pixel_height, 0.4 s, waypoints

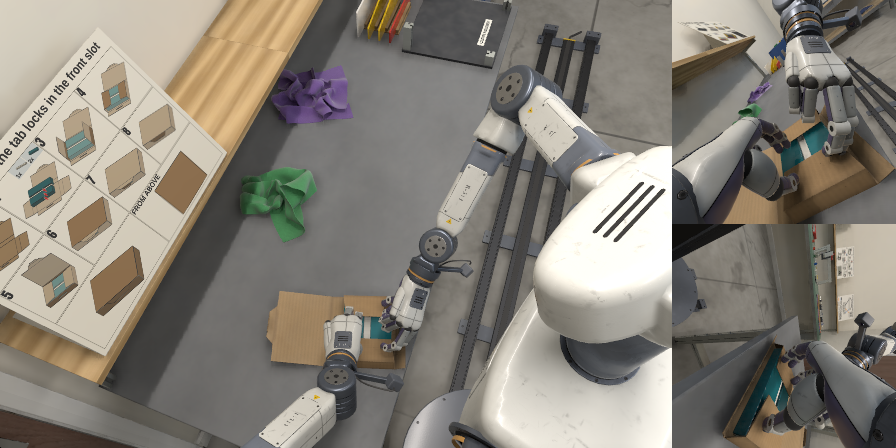R 15 1091 367, -62 79 -4, 0 -5 -100, 84, tips 14 -4 124, 24 95 125, 6 95 125, -10 40 66, -21 39 60. L -59 1084 344, 1 96 27, -6 27 -96, 39, tips 15 -20 124, 24 -74 125, 6 -74 126, -10 -40 66, -21 -39 60. Base. Camera 1132, -8 86 50, 100 9 0

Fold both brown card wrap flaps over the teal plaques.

R387324040499500500493t505507501i500500500m500500500r500500500l500500500 L343338073487489498500t500500500i500501500m500501500l501500500 B500500500
